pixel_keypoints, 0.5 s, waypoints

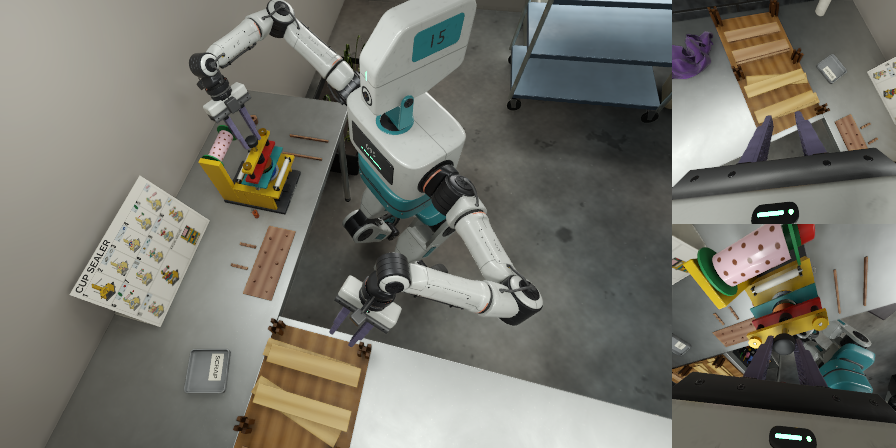R -271 -266 1201, 33 64 70, 71 -66 26, 39. L 18 258 885, -34 65 68, -84 -53 8, 41. Base. Camera 1209, -9 -45 -89

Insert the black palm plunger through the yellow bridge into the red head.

R395327500406384498424364502 B500500500
